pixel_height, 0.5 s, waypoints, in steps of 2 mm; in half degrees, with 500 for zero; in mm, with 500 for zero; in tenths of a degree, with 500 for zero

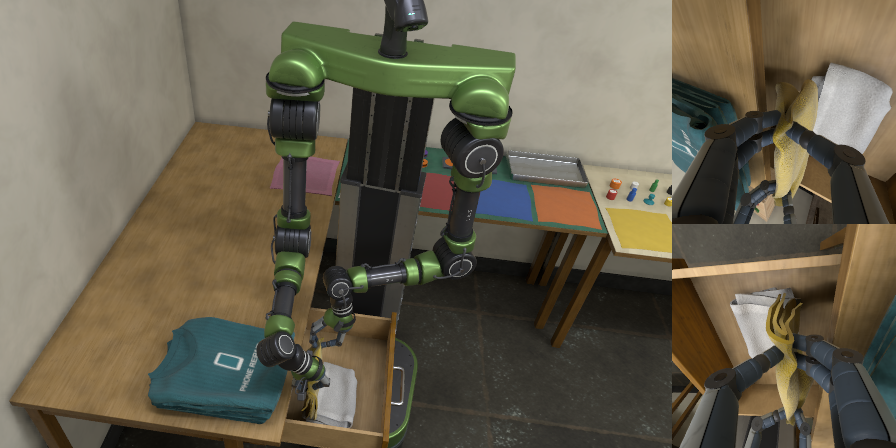R -5 1327 841, 10 98 18, -99 8 12, 3, tips 0 -8 142, 12 13 146, -12 12 146. L 13 1327 989, -47 87 -12, 88 45 -18, 4, tips 0 10 142, 12 -11 144, -12 -12 145. Base. Camera 2113, 3 65 76, 100 -5 0

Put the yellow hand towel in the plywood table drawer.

R334402358500500500497t500515492i500485494m500485493 L339359358498498485496t500483492i500513494m500515494 B500500500
